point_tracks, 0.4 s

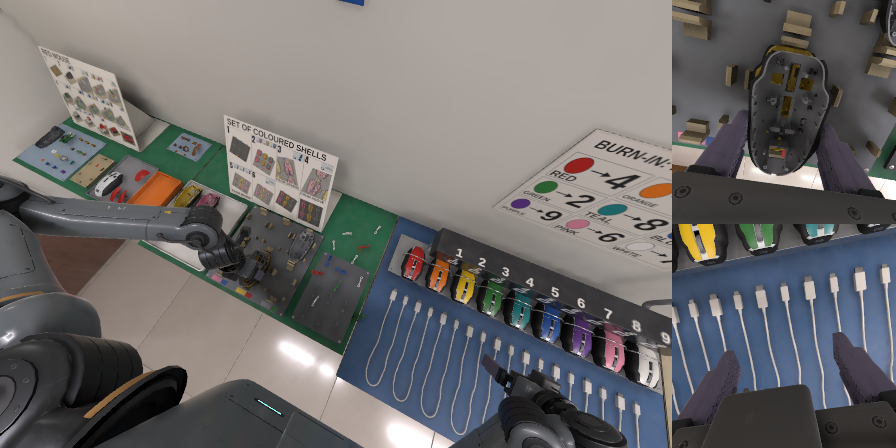R 423 361 547, 14 10 98, 91 38 -17, 94. L -276 150 719, 0 40 92, 91 38 -16, 65. Base. Head 25 66. Camera 794, 0 -41 -91
0: (546.8, 405.4, 0.429)
1: (484.2, 359.6, 0.557)
2: (532.7, 382.7, 0.538)
10: (233.6, 260.6, 0.609)
11: (260.4, 275.3, 0.712)
12: (237.9, 264.2, 0.726)
base: (0.000, 0.000, 0.000)
head: (0.436, 1.150)

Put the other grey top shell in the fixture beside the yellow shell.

0: (547.1, 405.3, 0.429)
1: (484.4, 359.5, 0.557)
2: (532.8, 382.5, 0.538)
10: (261.5, 273.4, 0.603)
11: (284.0, 286.5, 0.706)
12: (262.1, 275.2, 0.720)
head: (0.434, 1.151)
